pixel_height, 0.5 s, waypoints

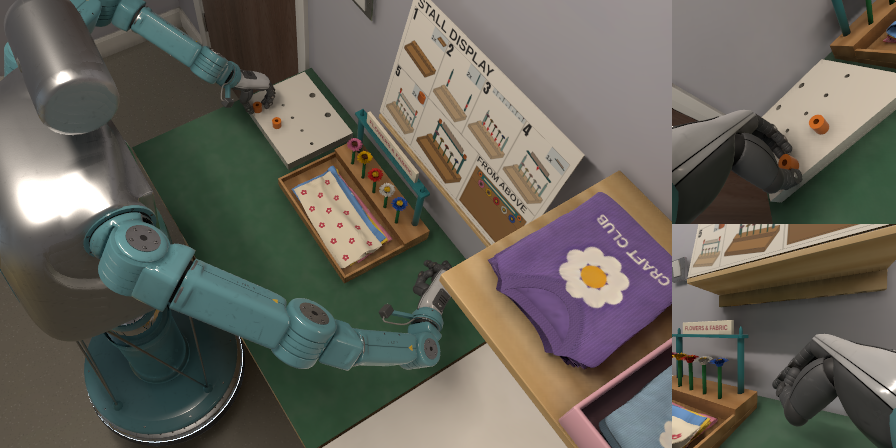R 221 1289 657, -14 56 82, 76 -48 45, 0, tips 21 44 80, 18 47 124, 6 44 75. L -184 1355 1158, 0 100 0, -85 0 -53, 28, tips 15 -25 124, 21 -68 125, 4 -68 125. Base. Camera 1399, 1 86 51, 100 -2 0

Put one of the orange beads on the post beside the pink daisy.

R427264111t500500500i500500500m500500500 L256104045500500500498t500497500i500502500m500503500 B500500500
